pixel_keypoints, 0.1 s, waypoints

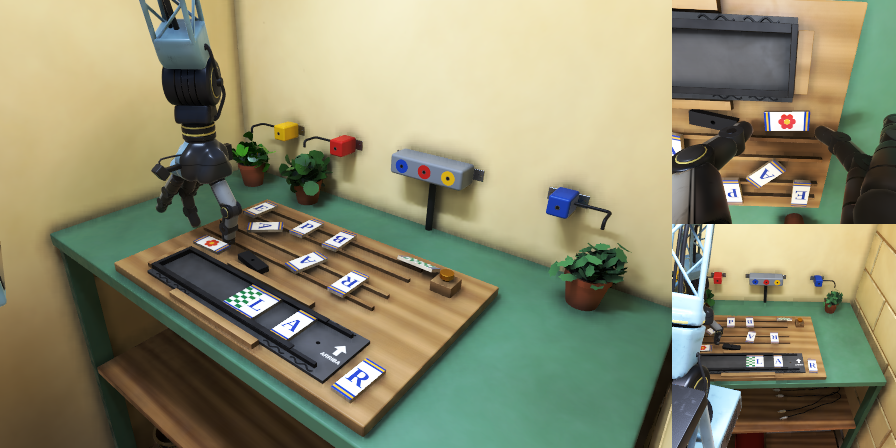R -249 1 976, 0 90 44, -76 -29 58, 84, tips 0 -55 176, 30 125 157, 0 53 178, -30 125 157. Camera 1330, 1 -89 -45

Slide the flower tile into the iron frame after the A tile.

R367417506392513508356491506t500500500i500499501m500500500r500500500
